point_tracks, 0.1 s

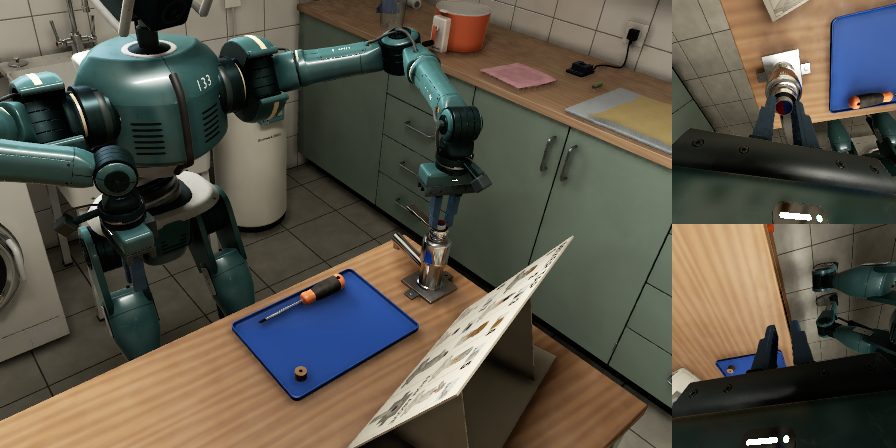R -337 93 988, -4 82 56, -62 -47 63, 18. L 209 -8 1161, -6 82 57, -97 9 -24, 22. Base. Camera 821, 5 -82 -57
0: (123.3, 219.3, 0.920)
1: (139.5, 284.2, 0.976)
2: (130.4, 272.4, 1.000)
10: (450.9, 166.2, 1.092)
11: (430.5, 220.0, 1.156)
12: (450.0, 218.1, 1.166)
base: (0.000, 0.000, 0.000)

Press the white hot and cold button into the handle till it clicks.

0: (123.2, 219.6, 0.919)
1: (139.4, 284.5, 0.975)
2: (130.3, 272.7, 0.999)
10: (450.1, 166.7, 1.095)
11: (435.4, 220.3, 1.160)
12: (444.7, 219.4, 1.165)
